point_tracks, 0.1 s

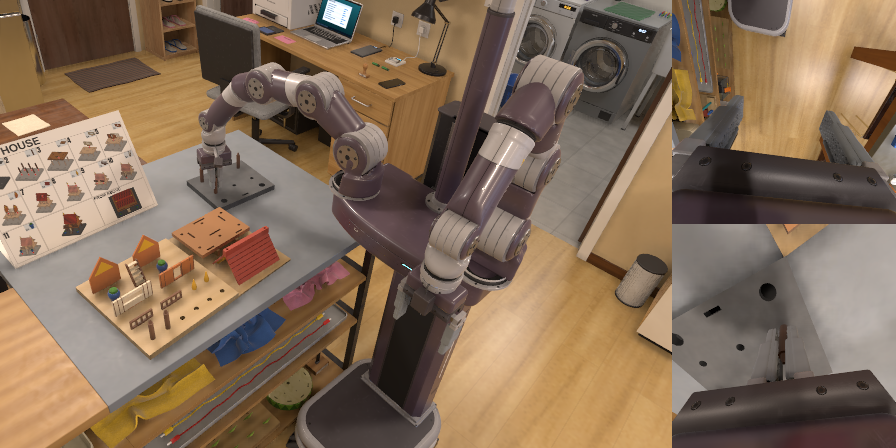R -382 -129 1622, -11 78 62, -87 23 -44, 11. L 158 190 937, -12 77 62, 71 51 -49, 94. Base. Camera 1013, 11 -77 -63
0: (213.0, 149.5, 1.548)
1: (219.1, 181.3, 1.629)
2: (209.7, 183.2, 1.615)
10: (437.4, 280.6, 0.862)
11: (446.9, 346.1, 0.909)
12: (397.6, 308.3, 0.965)
base: (0.000, 0.000, 0.000)

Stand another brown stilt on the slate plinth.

0: (213.1, 152.1, 1.553)
1: (217.5, 184.0, 1.632)
2: (211.4, 185.2, 1.623)
10: (437.2, 280.5, 0.862)
11: (446.8, 346.0, 0.909)
12: (397.4, 308.3, 0.965)
